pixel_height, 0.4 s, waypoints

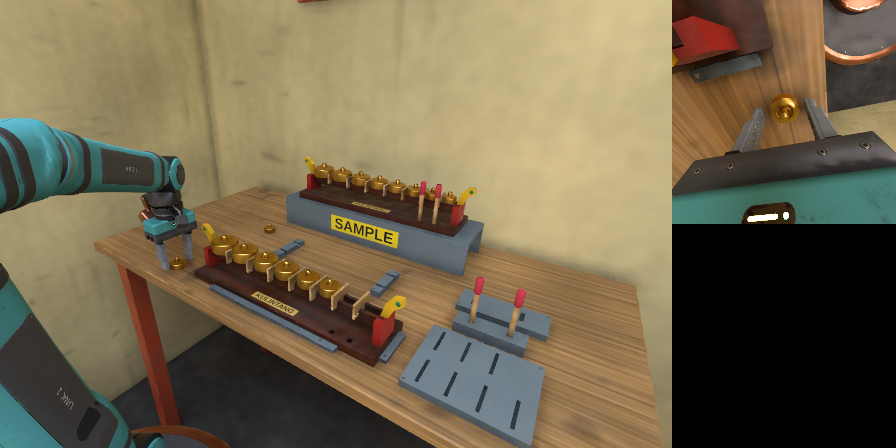R -398 457 789, 0 100 0, -56 0 -83, 56. Base. Camera 479, 1 41 91, 100 -1 0

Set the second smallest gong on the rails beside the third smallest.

R177261013500500500500 B500499500
